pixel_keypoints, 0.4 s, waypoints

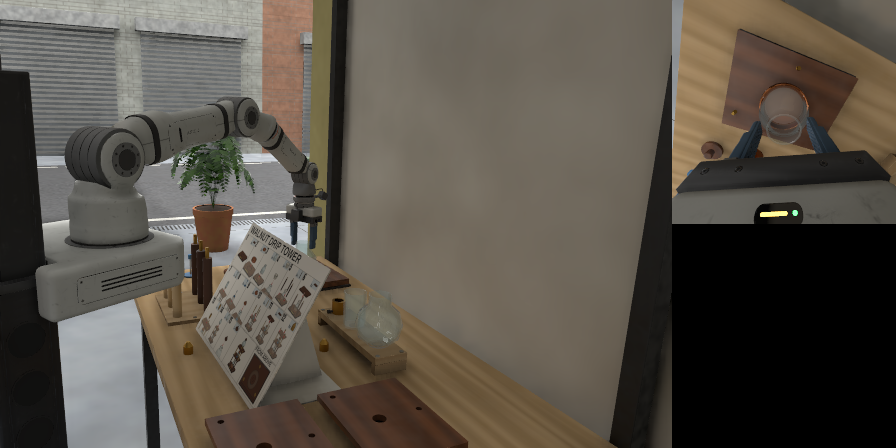R -104 60 1754, -3 98 21, 81 15 -57, 64. Base. Camera 1293, 3 -97 -22

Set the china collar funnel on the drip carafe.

R463452493454504491472510495 B500500500
